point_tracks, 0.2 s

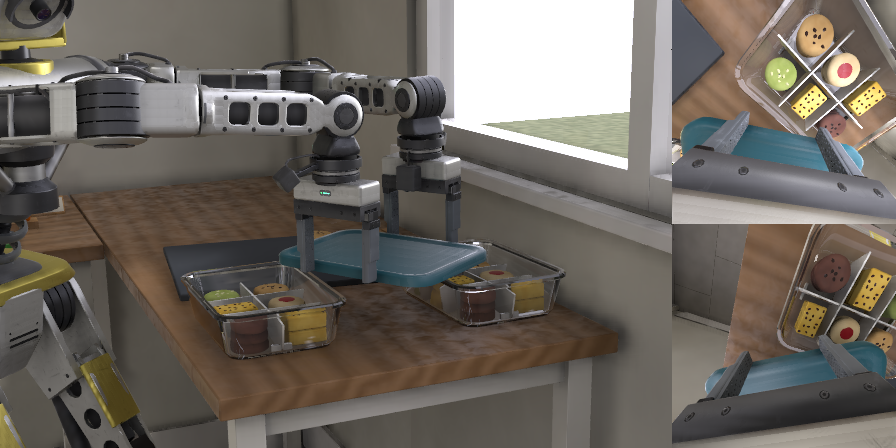R 2 59 1411, 2 98 21, -80 -11 58, 93. L 130 17 1579, 3 97 24, 80 11 -58, 93. Base. Camera 1268, -3 -97 -22
0: (335.1, 179.2, 1.385)
1: (371.2, 272.5, 1.378)
2: (303.9, 261.0, 1.444)
10: (419.8, 156.2, 1.550)
11: (453.5, 239.1, 1.546)
12: (389.7, 230.0, 1.611)
base: (0.000, 0.000, 0.000)

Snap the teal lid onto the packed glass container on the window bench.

0: (335.9, 178.0, 1.387)
1: (372.5, 271.0, 1.381)
2: (305.6, 259.4, 1.448)
10: (418.5, 156.4, 1.547)
11: (451.7, 239.7, 1.541)
12: (388.2, 230.6, 1.607)
base: (0.000, 0.000, -0.001)
